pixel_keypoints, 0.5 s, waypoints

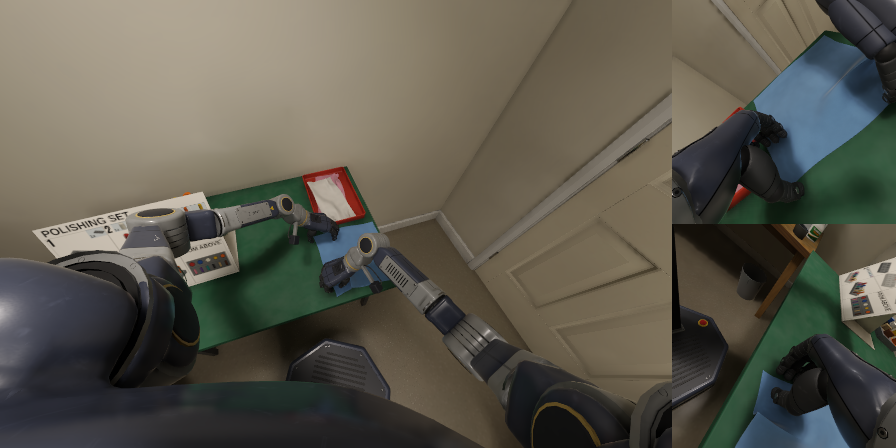R 0 211 752, 1 56 83, -96 24 -15, 18, tips 15 30 124, 21 64 126, 4 63 125, -12 63 121, -27 65 109. L -50 56 849, 3 55 83, -98 17 -8, 68, tips 15 -5 124, 21 -88 125, 4 -88 125, -13 -89 122, -27 -89 109. Base. Head 12 56. Camera 758, 0 -56 -83

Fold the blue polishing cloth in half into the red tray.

R498571494506589496493594494t500494500i500506499m500507500r500507500l500507500 L483494500474525499499518501t500500500i500500500m500500500r500500500l499499500 B500500500 E501500
